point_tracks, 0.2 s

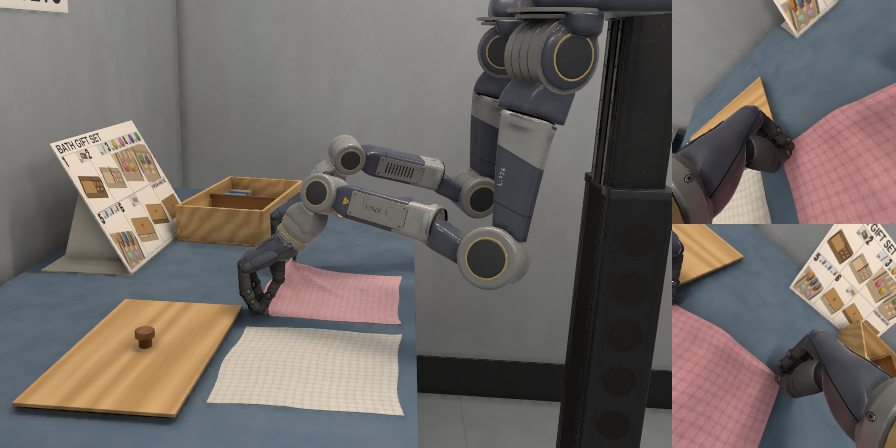R -98 61 1447, -3 98 21, -100 -4 8, 0, tips 14 38 123, 21 47 125, 4 46 125, -13 47 121, -27 49 109. L -132 141 1251, -2 96 27, 100 4 -8, 0, tips 15 -42 122, 22 -47 125, 3 -45 125, -13 -47 122, -28 -49 109. Base. Camera 475, 2 -97 -26
0: (288.2, 195.1, 1.422)
1: (292.2, 252.6, 1.446)
2: (282.6, 252.2, 1.448)
3: (0.014, 0.038, 0.123)
4: (0.021, 0.047, 0.125)
5: (0.004, 0.046, 0.125)
6: (-0.013, 0.047, 0.121)
7: (-0.027, 0.049, 0.109)
10: (260.2, 237.8, 1.218)
11: (266.5, 302.4, 1.250)
12: (255.4, 301.9, 1.251)
13: (0.015, -0.042, 0.122)
14: (0.022, -0.047, 0.125)
15: (0.003, -0.045, 0.125)
16: (-0.013, -0.047, 0.122)
17: (-0.028, -0.049, 0.109)
base: (0.000, 0.000, 0.000)

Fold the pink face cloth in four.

0: (288.2, 195.0, 1.422)
1: (292.3, 252.6, 1.446)
2: (282.5, 252.1, 1.448)
3: (0.020, 0.070, 0.107)
4: (0.019, 0.029, 0.115)
5: (0.005, 0.038, 0.119)
6: (-0.013, 0.048, 0.121)
10: (261.5, 233.4, 1.215)
11: (267.8, 298.3, 1.247)
12: (256.7, 297.8, 1.248)
13: (0.019, -0.068, 0.108)
14: (0.018, -0.029, 0.115)
15: (0.005, -0.038, 0.120)
